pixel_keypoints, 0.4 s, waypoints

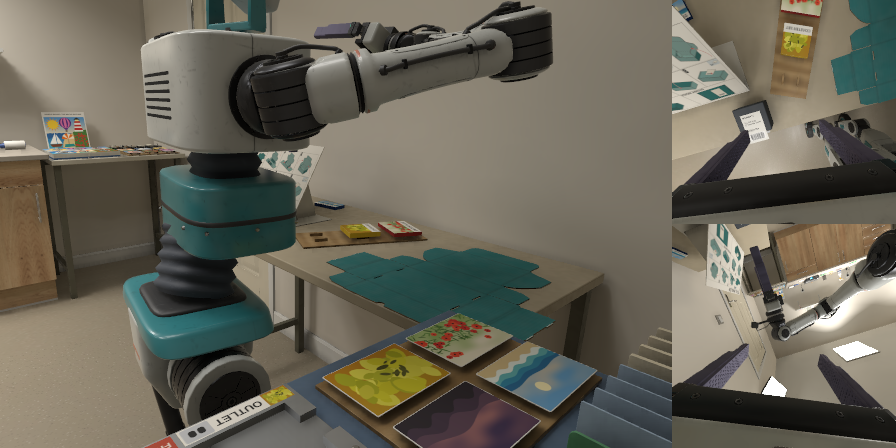R 9 -407 1079, -66 -26 70, -64 -28 -71, 128. L -156 -226 1332, -2 97 26, 54 23 -81, 128. Base. Camera 415, 2 -97 -26

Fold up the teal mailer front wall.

R563275528555322524534236581 L445318500 B500500500
